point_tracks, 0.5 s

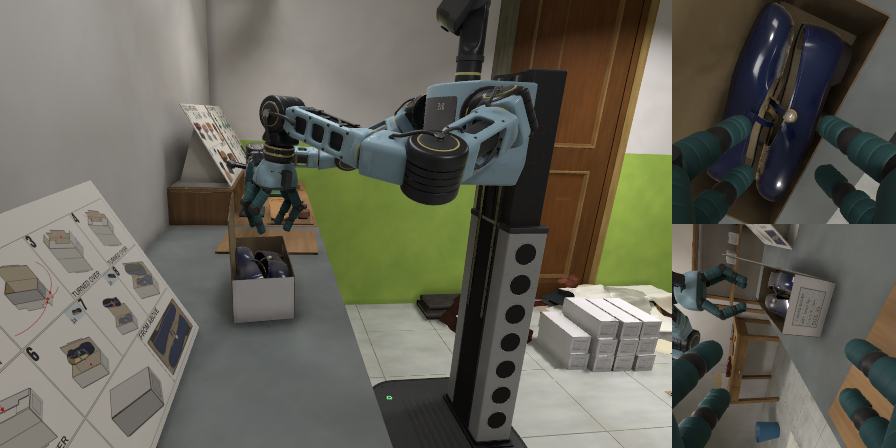R -223 -106 1155, 19 56 -81, -32 81 49, 77, tips 18 -46 131, 19 47 131, -19 46 131, -19 -46 131. L -136 -2 831, -17 92 36, 79 -9 61, 41, tips 19 29 131, 19 -29 131, -19 -28 131, -19 29 131. Base. Camera 381, 4 -96 -26
0: (255.8, 167.5, 1.252)
1: (260.9, 171.3, 1.131)
2: (253.4, 200.4, 1.178)
3: (0.018, -0.046, 0.131)
4: (0.019, 0.047, 0.131)
5: (-0.019, 0.046, 0.131)
6: (-0.019, -0.046, 0.131)
10: (276.1, 165.5, 0.789)
11: (282.2, 220.7, 0.850)
12: (255.8, 223.3, 0.813)
13: (0.019, 0.029, 0.131)
14: (0.019, -0.029, 0.131)
15: (-0.019, -0.028, 0.131)
16: (-0.019, 0.029, 0.131)
base: (0.000, 0.000, 0.000)

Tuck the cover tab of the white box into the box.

0: (255.9, 167.5, 1.252)
1: (260.9, 171.4, 1.131)
2: (253.4, 200.3, 1.178)
3: (0.018, -0.047, 0.131)
5: (-0.019, 0.047, 0.130)
10: (288.3, 169.9, 0.793)
11: (276.3, 221.0, 0.857)
12: (259.2, 223.9, 0.809)
13: (0.019, 0.024, 0.130)
14: (0.019, -0.025, 0.131)
15: (-0.019, -0.024, 0.131)
16: (-0.019, 0.024, 0.131)
